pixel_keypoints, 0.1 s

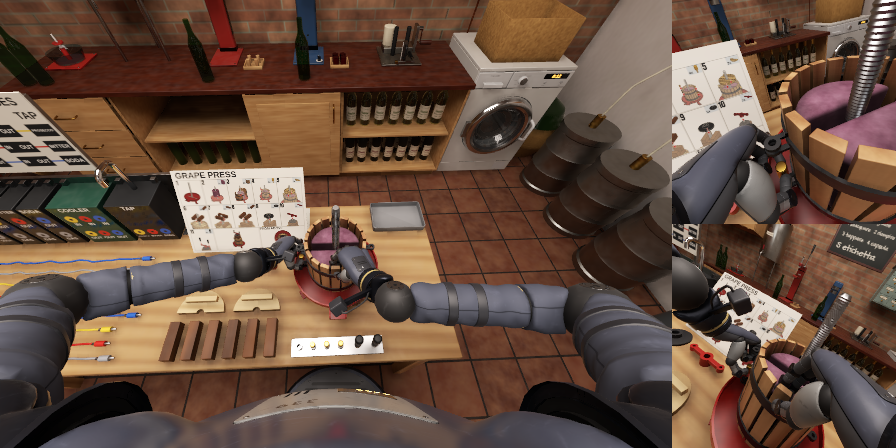R 1 118 661, -34 36 87, -27 -92 28, 5, tips 15 36 124, 21 58 126, 4 54 126, -12 52 122, -27 60 109. L -100 108 786, 46 52 72, -4 83 -56, 4, tips 18 -33 107, 18 -59 108, 7 -45 65, -10 -42 57, -21 -41 52. Base. Head 0 55. Camera 831, 0 -57 -82

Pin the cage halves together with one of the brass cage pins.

R518550501499572503498562500t497525490i500484493m500497499r501494497l500500500 L443525506466555509467548502t500498498i501505498m500500500r500500500l501501501 B500500500
